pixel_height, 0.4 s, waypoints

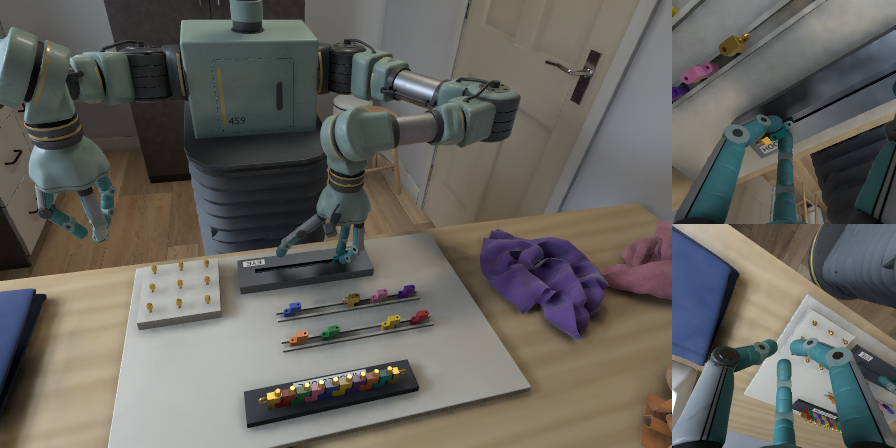R -344 420 497, 0 100 0, 97 0 25, 18, tips 0 -17 146, 14 9 146, -14 9 146. L 38 535 594, -1 100 -5, -97 -2 -24, 74, tips 0 111 126, 11 -5 147, -11 -4 147. Base. Camera 584, 4 62 79, 100 -6 0

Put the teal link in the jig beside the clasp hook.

R093228165500499500501t500500500i500500500m500500500 L339251049499500500506t500501499i504497500m496497500 B500500500
